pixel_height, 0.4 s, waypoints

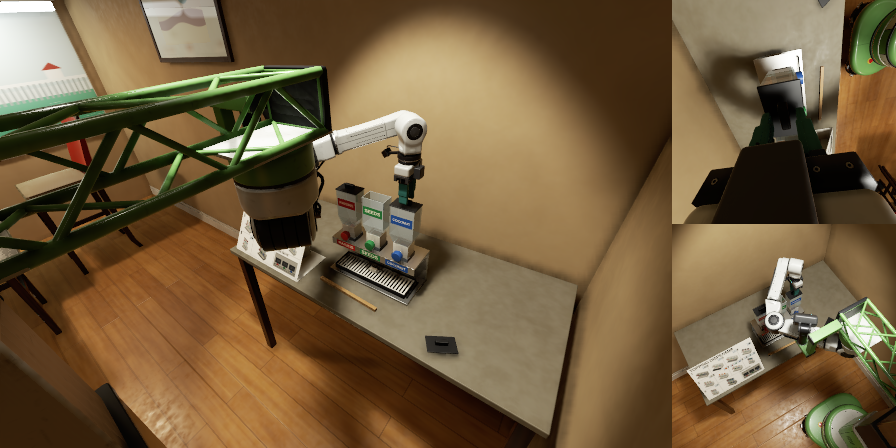R 192 487 860, 0 100 1, -61 0 -79, 34. Base. Camera 890, -4 55 83, 100 8 0

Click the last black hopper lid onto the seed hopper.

R412190442500544500500 B500500500
